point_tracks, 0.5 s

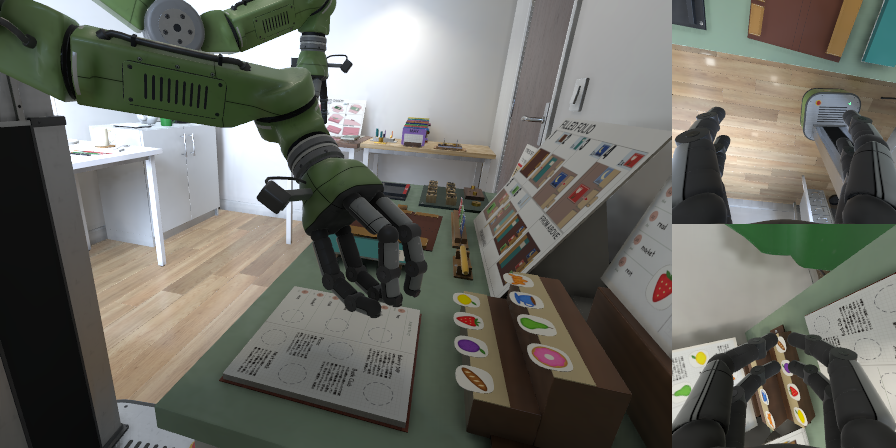R 53 67 354, 45 83 -31, -56 54 62, 10, tips 18 -14 146, 18 12 146, -18 12 146, -18 -12 146. L -59 -248 870, -5 94 33, -15 32 -94, 126, tips 18 74 147, 18 -74 147, -18 -74 147, -18 74 147. Base. Camera 284, 5 -94 -33
0: (333.1, 192.6, 0.392)
1: (399.4, 285.8, 0.345)
2: (379.3, 298.7, 0.363)
3: (0.018, -0.014, 0.146)
4: (0.018, 0.012, 0.146)
5: (-0.018, 0.012, 0.146)
6: (-0.018, -0.012, 0.146)
10: (311.6, 64.5, 0.830)
11: (303.2, 120.9, 0.801)
12: (316.0, 117.6, 0.938)
13: (0.018, 0.074, 0.147)
14: (0.018, -0.074, 0.147)
15: (-0.018, -0.074, 0.147)
16: (-0.018, 0.074, 0.147)
base: (0.000, 0.000, 0.000)

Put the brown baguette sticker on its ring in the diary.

0: (330.7, 243.8, 0.376)
1: (419.0, 332.5, 0.327)
2: (394.3, 352.0, 0.341)
3: (0.018, -0.015, 0.146)
4: (0.018, 0.014, 0.147)
5: (-0.018, 0.014, 0.146)
6: (-0.018, -0.014, 0.146)
10: (311.6, 64.5, 0.830)
11: (303.2, 121.0, 0.801)
12: (316.1, 117.6, 0.938)
